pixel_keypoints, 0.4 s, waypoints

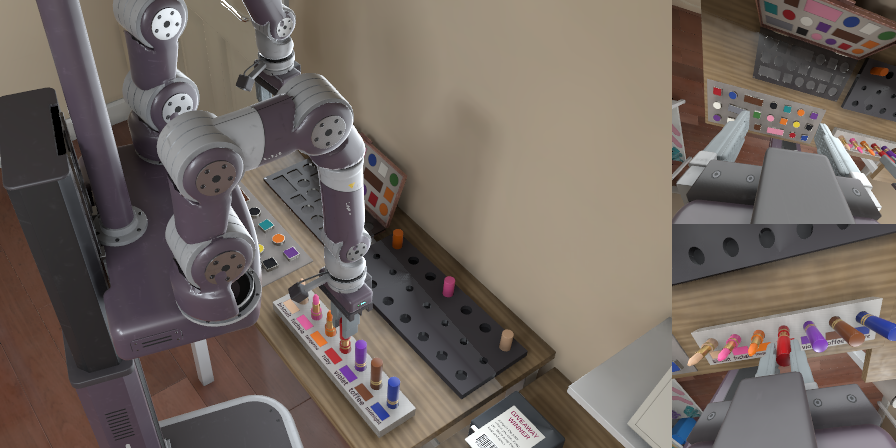R 16 181 1458, 0 71 71, 57 58 -58, 20. L -112 -217 1638, 1 70 71, 64 54 -55, 94. Base. Camera 1260, -1 -71 -71

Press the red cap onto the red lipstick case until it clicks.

R508592508505651503510661512 L440265500460359500428320500 B501500500
